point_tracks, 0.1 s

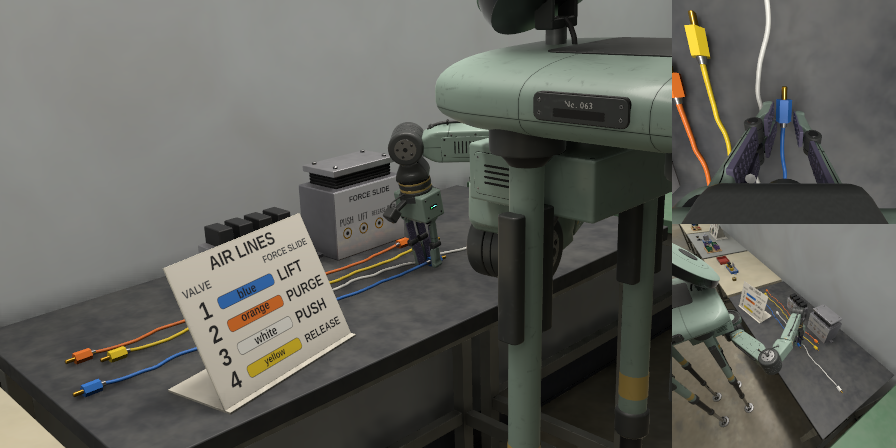R 190 65 1698, 22 89 40, 60 20 -78, 25. Base. Camera 593, -7 -95 -29
0: (417.9, 201.8, 1.651)
1: (421.0, 252.7, 1.715)
2: (436.0, 257.7, 1.681)
base: (0.000, 0.000, 0.000)

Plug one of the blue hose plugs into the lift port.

0: (418.0, 202.6, 1.653)
1: (421.2, 253.3, 1.717)
2: (436.2, 258.4, 1.682)
